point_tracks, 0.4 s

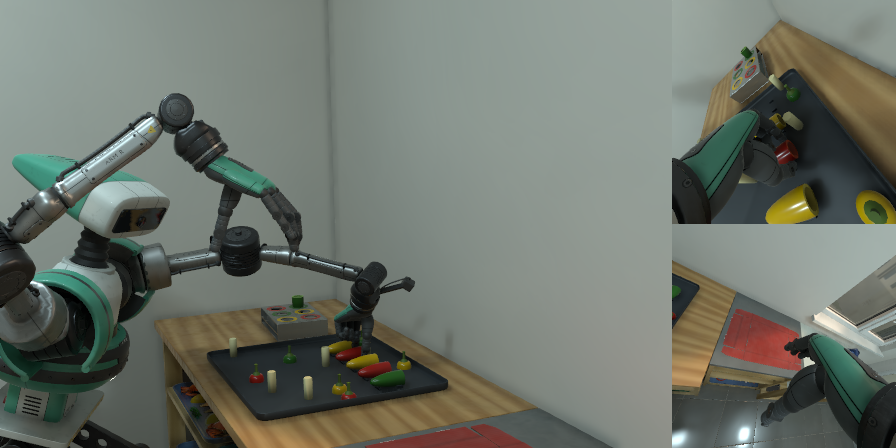R -122 29 1208, 3 99 13, 100 -3 3, 96, tips 15 -12 123, 21 106 124, 4 106 125, -13 107 122, -28 104 102. L 57 300 1896, 3 99 13, 38 11 -92, 17, tips 15 -24 124, 15 -70 126, 6 -44 73, -10 -40 65, -22 -39 58. Base. Camera 579, -3 -99 -13
0: (249.9, 162.1, 1.192)
1: (214.7, 243.7, 1.207)
2: (292.3, 240.9, 1.209)
3: (0.015, -0.012, 0.123)
4: (0.021, 0.106, 0.124)
5: (0.004, 0.106, 0.125)
6: (-0.013, 0.107, 0.122)
7: (-0.028, 0.104, 0.102)
10: (357.9, 300.7, 1.881)
11: (362.5, 352.7, 1.879)
12: (356.0, 348.7, 1.913)
13: (0.015, -0.024, 0.124)
14: (0.015, -0.070, 0.126)
15: (0.006, -0.044, 0.073)
16: (-0.010, -0.040, 0.065)
17: (-0.022, -0.039, 0.058)
base: (0.000, 0.000, 0.000)

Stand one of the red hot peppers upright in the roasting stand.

0: (250.0, 162.2, 1.192)
1: (214.8, 243.7, 1.206)
2: (292.4, 241.0, 1.209)
10: (355.7, 277.8, 1.879)
11: (360.2, 329.8, 1.878)
12: (354.0, 326.3, 1.911)
13: (0.015, -0.025, 0.124)
14: (0.015, -0.068, 0.125)
15: (0.006, -0.044, 0.072)
17: (-0.021, -0.039, 0.058)
